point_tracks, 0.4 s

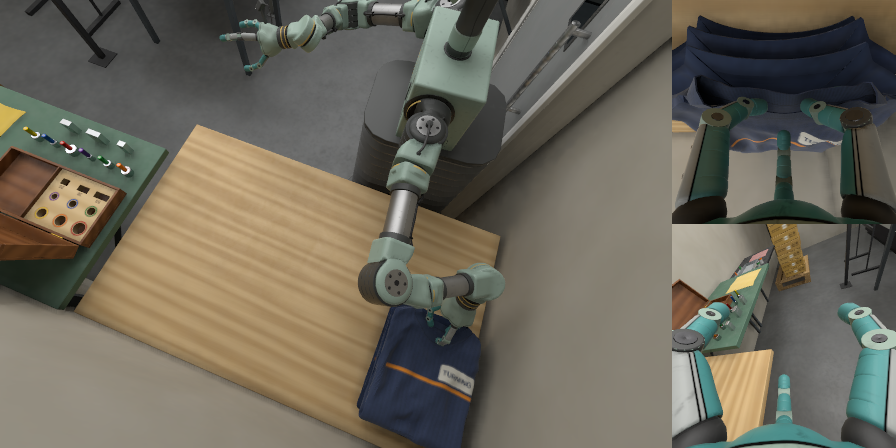R -310 -576 977, -95 -6 30, 31 -29 91, 130, tips 0 -73 147, 63 36 147, -63 37 147. L 306 314 898, -24 74 63, 95 4 30, 44, tips 0 30 147, 25 -15 147, -26 -15 147. Base. Camera 1822, 4 -33 -94
0: (271.5, 38.4, 0.941)
1: (223.3, 37.0, 0.909)
2: (251.2, 48.4, 1.045)
3: (0.000, -0.073, 0.147)
4: (0.063, 0.036, 0.147)
5: (-0.063, 0.037, 0.147)
10: (459.3, 306.9, 0.822)
11: (448.2, 329.2, 0.907)
12: (429.9, 330.6, 0.888)
13: (0.000, 0.030, 0.147)
14: (0.025, -0.015, 0.147)
15: (-0.026, -0.015, 0.147)
base: (0.000, 0.000, 0.000)

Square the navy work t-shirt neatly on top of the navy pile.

0: (271.5, 38.3, 0.941)
1: (223.3, 36.9, 0.909)
2: (251.2, 48.4, 1.045)
10: (458.2, 307.1, 0.828)
11: (447.5, 329.2, 0.914)
12: (429.0, 330.5, 0.894)
14: (0.027, -0.014, 0.147)
